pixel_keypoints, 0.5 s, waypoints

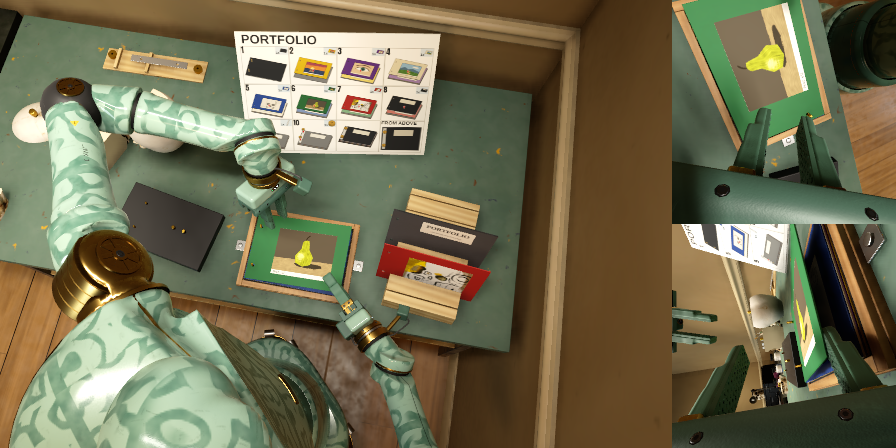R -5 126 1178, -55 -73 40, 23 33 92, 66. L -120 -14 1115, 8 60 79, -65 64 -41, 24. Base. Camera 2019, 0 -29 -96

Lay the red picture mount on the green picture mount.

R532663498494585493505602502 L488440475496513475506487477 B500500500
